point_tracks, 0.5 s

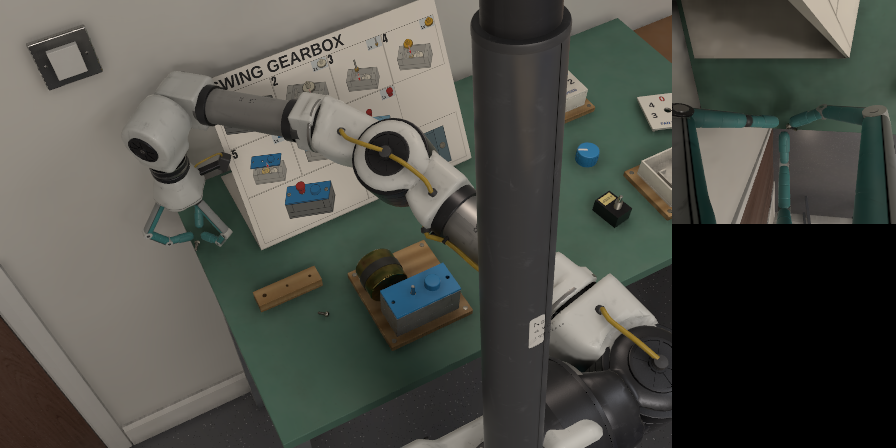R -235 29 1338, 8 55 83, -5 83 -55, 17, tips 0 -15 167, 13 7 168, -13 8 167. Base. Camera 1055, -7 -61 -79
0: (183.7, 199.7, 1.238)
1: (202.0, 230.5, 1.348)
2: (199.0, 248.3, 1.328)
3: (0.000, -0.015, 0.167)
4: (0.013, 0.007, 0.168)
5: (-0.013, 0.008, 0.167)
base: (0.000, 0.000, 0.000)

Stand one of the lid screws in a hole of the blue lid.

0: (183.5, 204.4, 1.245)
1: (201.1, 234.6, 1.355)
2: (198.1, 252.3, 1.335)
4: (0.013, 0.008, 0.168)
5: (-0.013, 0.008, 0.168)
